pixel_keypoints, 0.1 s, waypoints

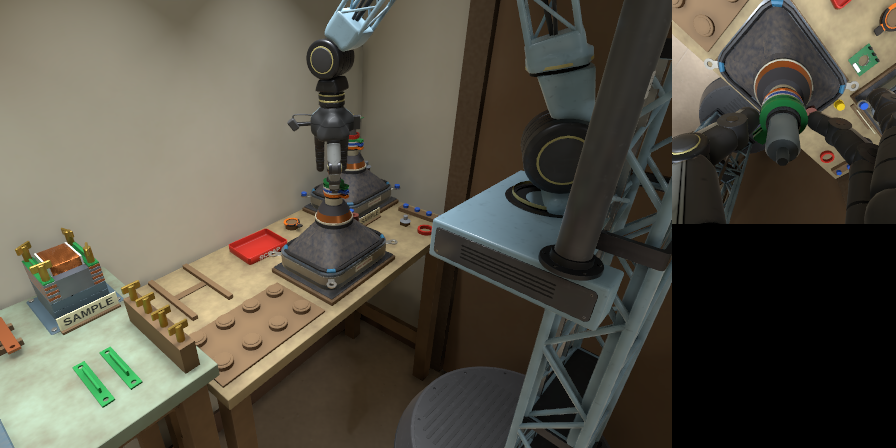R -6 -115 1039, 2 88 48, -6 -47 88, 50, tips 0 -38 176, 30 94 176, 0 35 178, -30 95 176. Camera 646, -1 -88 -48

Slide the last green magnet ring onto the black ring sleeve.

R496352496498434492496416500t500493500i500510495m500507500r500510495
